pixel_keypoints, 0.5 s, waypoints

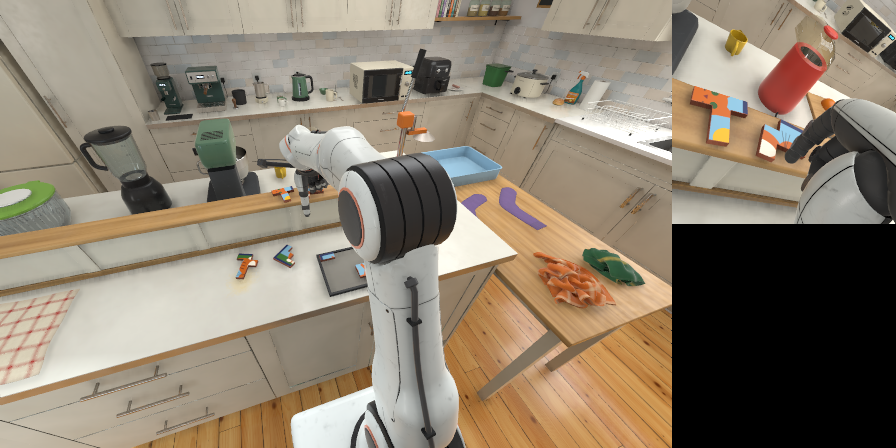R -91 -87 890, 1 74 68, 8 -67 73, 72, tips 21 3 177, 21 131 178, 9 62 105, -14 57 93, -30 55 85. Base. Head -17 41. Camera 742, 0 -75 -66

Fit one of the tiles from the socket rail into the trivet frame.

R447397559453451561448434545t500500500i500500500m500500500r500500499l501500500 B500500500 E499500
